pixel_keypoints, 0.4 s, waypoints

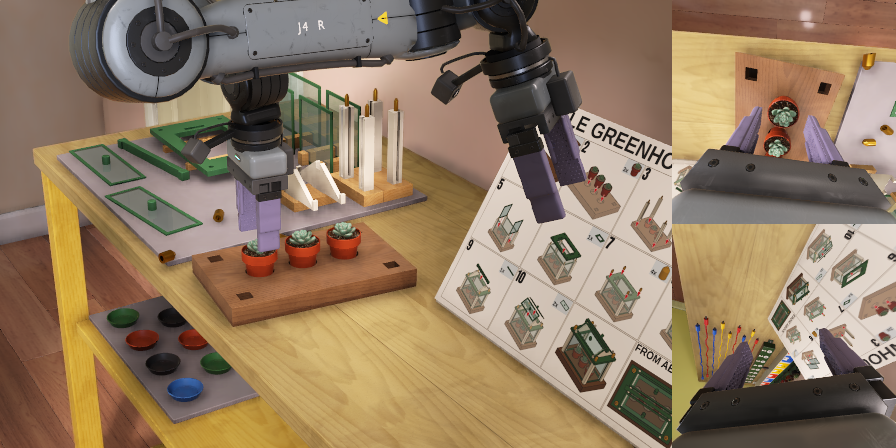R 228 -35 1098, 35 90 25, 39 -39 84, 94. L -102 9 1423, 0 91 41, -42 -37 83, 60. Base. Camera 688, 0 -91 -42

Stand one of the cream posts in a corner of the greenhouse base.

R685284500 L448316517435432511467455520
